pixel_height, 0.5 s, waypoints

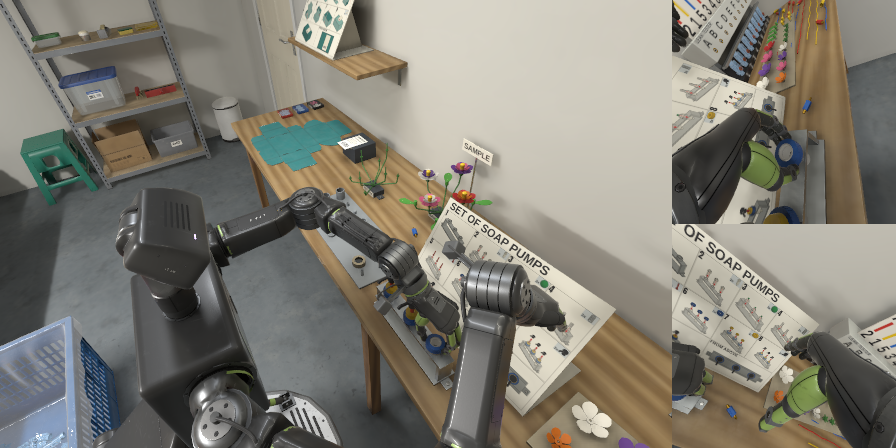R 260 580 366, 0 100 0, 89 0 45, 96, tips 15 -12 123, 21 106 124, 4 106 125, -13 107 122, -28 104 102. L 156 750 454, 0 100 -1, -83 0 56, 34, tips 16 -23 124, 24 -73 125, 6 -72 125, -10 -42 56, -22 -42 51. Base. Camera 849, -6 65 76, 100 9 0

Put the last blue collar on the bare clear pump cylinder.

R513329269500500500500 L433342093500500500485t502481495i498511498m500510497r500499500l501501501 B500500500
